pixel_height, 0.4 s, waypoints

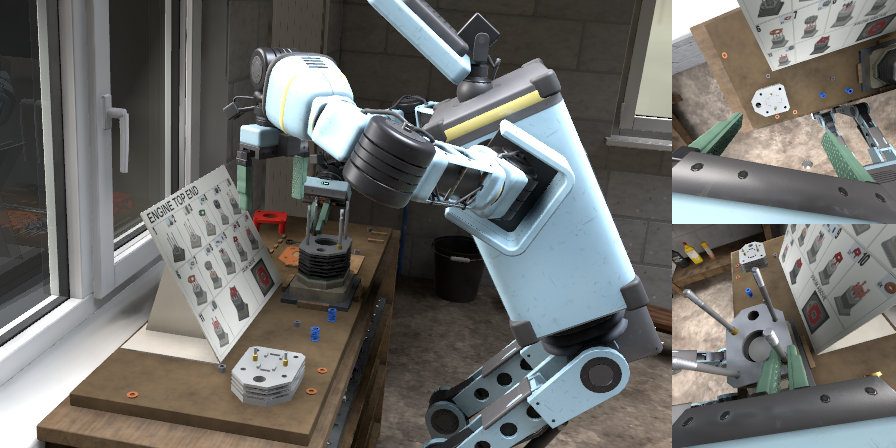R -13 504 1602, -20 69 -70, -96 -1 27, 10. L -84 324 1183, 1 100 0, 66 0 75, 110. Base. Camera 665, 2 29 96, 100 -7 0

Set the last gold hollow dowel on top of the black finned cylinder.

R314226161500500500513 L271196341 B500500500
